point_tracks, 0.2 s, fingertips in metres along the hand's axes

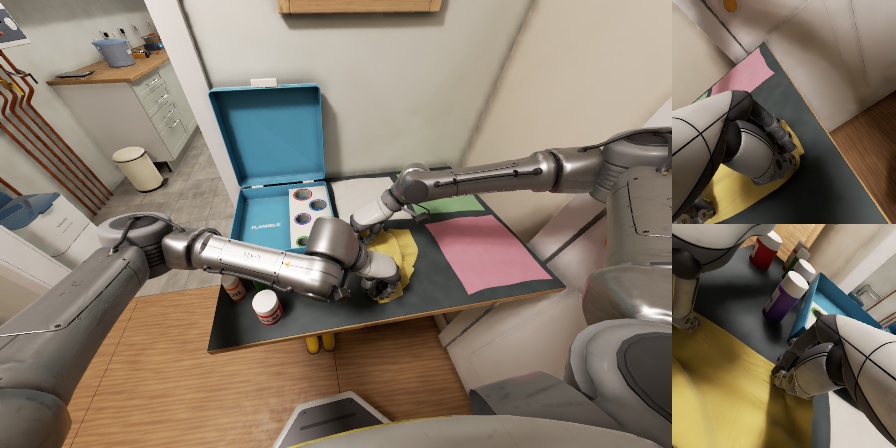R 81 60 659, -2 70 72, -99 10 -13, 0, tips 19 52 133, 25 61 135, 6 51 134, -12 51 132. L 102 170 554, 2 69 72, -99 13 -10, 0, tips 18 -45 132, 25 -60 135, 6 -49 133, -12 -52 132. Base. Head -12 46. Camera 537, 0 -69 -72
0: (367.7, 214.0, 0.573)
1: (365.7, 243.2, 0.661)
2: (359.1, 243.9, 0.658)
3 thumb: (0.019, 0.052, 0.133)
4 index: (0.025, 0.061, 0.135)
5 middle: (0.006, 0.051, 0.134)
6 ring: (-0.012, 0.051, 0.132)
10: (383.0, 264.5, 0.468)
11: (372.5, 292.4, 0.553)
12: (380.3, 291.1, 0.555)
13 thumb: (0.018, -0.045, 0.132)
14 index: (0.025, -0.060, 0.135)
15 middle: (0.006, -0.049, 0.133)
16 ring: (-0.012, -0.052, 0.132)
base: (0.000, 0.000, 0.000)
head: (-0.202, 0.799)

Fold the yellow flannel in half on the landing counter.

0: (367.9, 211.9, 0.567)
1: (365.9, 241.6, 0.654)
2: (359.2, 242.4, 0.652)
3 thumb: (0.020, 0.069, 0.125)
4 index: (0.023, 0.049, 0.131)
5 middle: (0.006, 0.047, 0.132)
10: (383.7, 262.3, 0.462)
11: (373.0, 290.9, 0.547)
12: (380.9, 289.5, 0.549)
13 thumb: (0.019, -0.060, 0.126)
14 index: (0.023, -0.048, 0.131)
15 middle: (0.006, -0.047, 0.132)
16 ring: (-0.012, -0.053, 0.132)
